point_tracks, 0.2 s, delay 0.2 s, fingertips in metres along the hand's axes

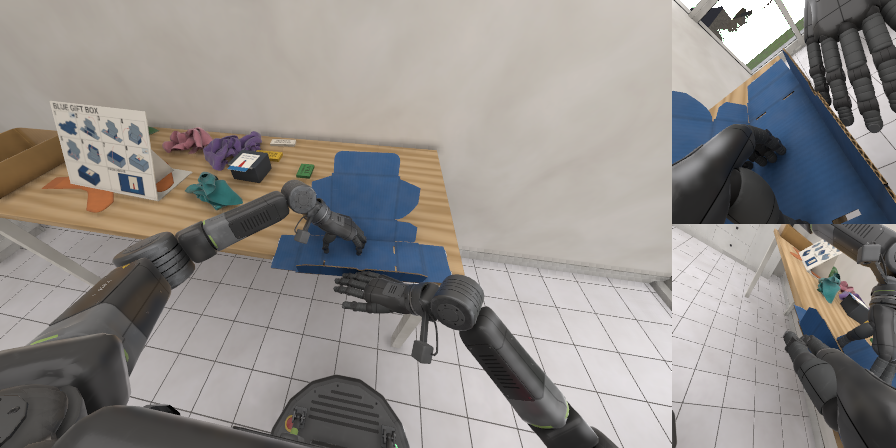R 84 214 549, -14 64 75, -83 -49 26, 29, tips 55 104 74, 26 143 97, 4 153 102, -18 145 98, -37 118 90. L 19 77 661, 2 67 75, -100 -1 4, 78, tips 15 0 125, 21 -94 125, 3 -93 125, -12 -95 122, -27 -93 108. Base. Head 10 45. Camera 1359, -1 -67 -74
0: (384.7, 290.4, 0.459)
1: (378.3, 317.0, 0.543)
2: (360.7, 305.1, 0.556)
3 thumb: (0.055, 0.104, 0.074)
4 index: (0.026, 0.143, 0.097)
5 middle: (0.004, 0.153, 0.102)
6 ring: (-0.018, 0.145, 0.098)
7 little: (-0.037, 0.118, 0.090)
10: (341.6, 221.8, 0.572)
11: (324.8, 248.9, 0.663)
12: (358.2, 249.5, 0.659)
13 thumb: (0.015, 0.000, 0.125)
14 index: (0.021, -0.094, 0.125)
15 middle: (0.003, -0.093, 0.125)
16 ring: (-0.012, -0.095, 0.122)
17 little: (-0.027, -0.093, 0.108)
base: (0.000, 0.000, 0.000)
head: (0.168, 0.781)

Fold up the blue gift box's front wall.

0: (376.6, 267.0, 0.488)
1: (380.2, 297.2, 0.566)
2: (362.8, 287.5, 0.585)
5 middle: (0.005, 0.153, 0.102)
6 ring: (-0.017, 0.145, 0.098)
7 little: (-0.041, 0.124, 0.084)
10: (341.2, 226.1, 0.584)
11: (322.8, 252.4, 0.674)
12: (358.0, 253.3, 0.671)
13 thumb: (0.016, -0.001, 0.125)
15 middle: (0.001, -0.105, 0.126)
17 little: (-0.027, -0.096, 0.106)
head: (0.165, 0.780)
